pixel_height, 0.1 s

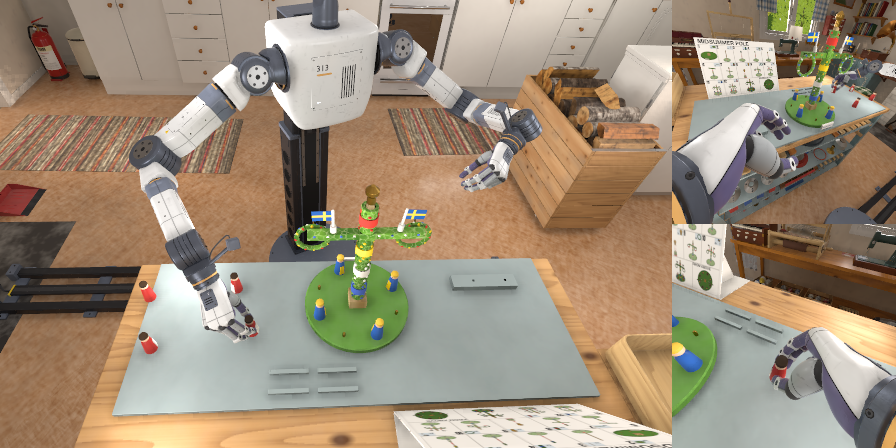R -171 811 443, 49 87 7, 15 0 -99, 18, tips 15 29 124, 24 63 126, 6 62 125, -10 40 60, -21 40 54. L 390 676 829, -72 70 -3, 9 13 99, 36, tips 15 -21 125, 24 -73 125, 6 -72 125, -10 -40 66, -22 -39 59. Base. Camera 891, 3 72 69, 100 -4 0

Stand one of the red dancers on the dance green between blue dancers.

R260313089499506500485t500507498i499497499m500496499r500501499l500501498 L465179215500500500499t500499500m500500500r500500500l500500500 B500500500
